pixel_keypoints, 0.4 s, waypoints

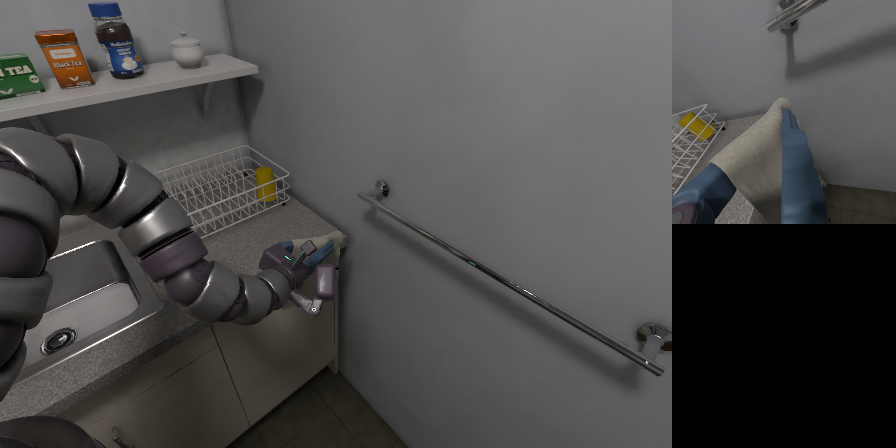R -24 58 836, 43 -29 85, 81 54 -23, 2. Camera 1594, 0 -79 -61

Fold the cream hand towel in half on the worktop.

R465561500487530499492535501
